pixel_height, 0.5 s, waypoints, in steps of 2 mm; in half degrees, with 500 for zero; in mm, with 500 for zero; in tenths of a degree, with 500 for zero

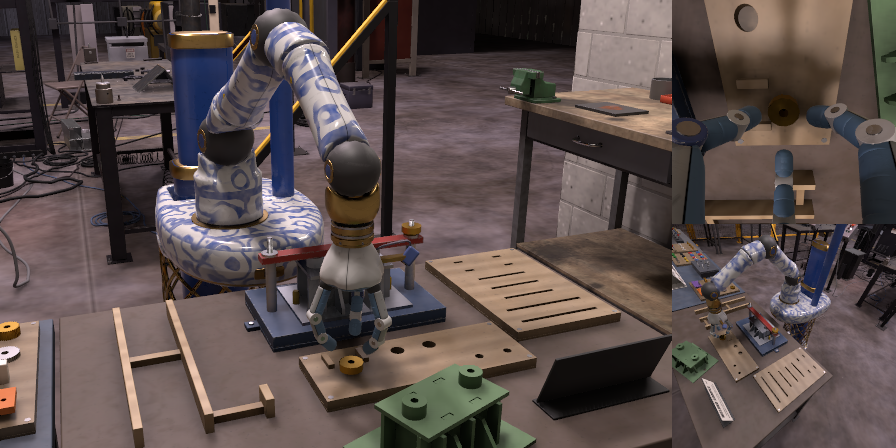R 22 493 919, 0 100 0, -18 0 -98, 46, tips 0 -31 146, 27 16 147, -27 16 147. Base. Camera 1388, 0 33 94, 100 0 0

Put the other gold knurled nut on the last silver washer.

R351347438500500500499t500500500i500500500m500501500 B500500500
